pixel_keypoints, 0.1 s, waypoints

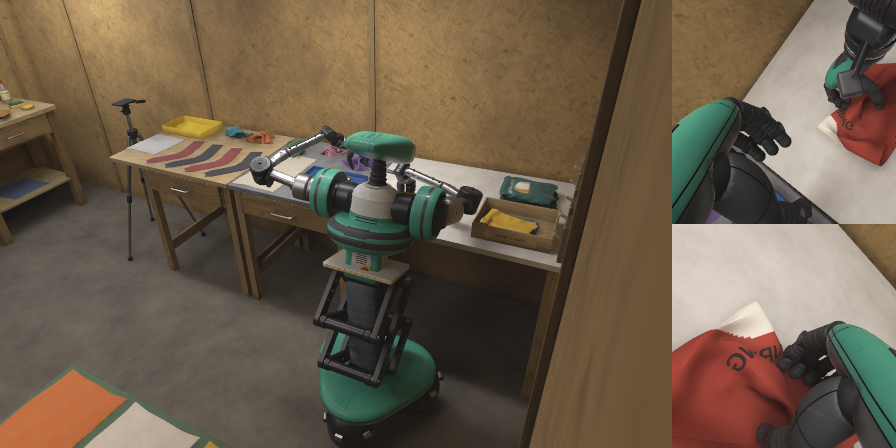R 314 -127 2330, 4 86 51, 34 -50 80, 53, tips 15 13 124, 21 81 125, 4 81 125, -12 81 122, -28 83 109. L 105 -273 2247, 20 79 58, -86 43 -27, 52, tips 15 -13 124, 21 -80 125, 4 -81 125, -12 -81 122, -28 -82 109. Base. Camera 1164, -5 -85 -53

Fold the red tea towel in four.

R566425501563464503567455499t500500500i500500500m500500500r500500500l501499500 L517375500516413501528406499t500500500i500500500r500500500l500501500 B500500500
